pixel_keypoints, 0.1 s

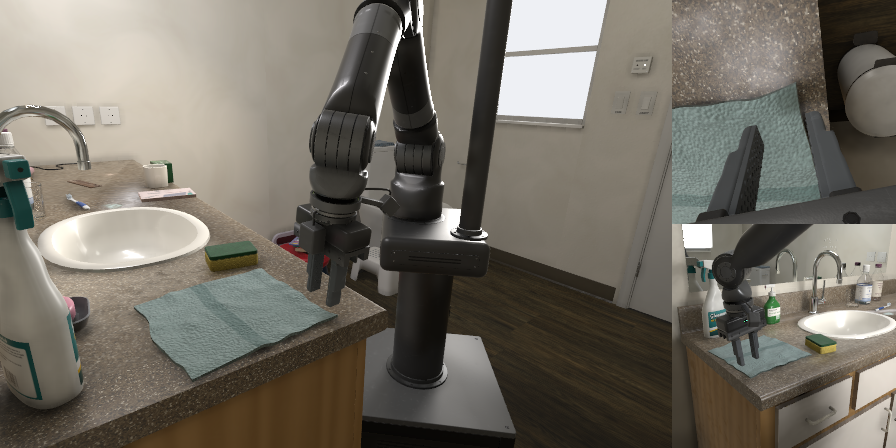R -19 98 595, -12 91 40, 66 37 -65, 35. Camera 1139, 2 -95 -30

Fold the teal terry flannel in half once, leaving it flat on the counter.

R494518516474611514497638515
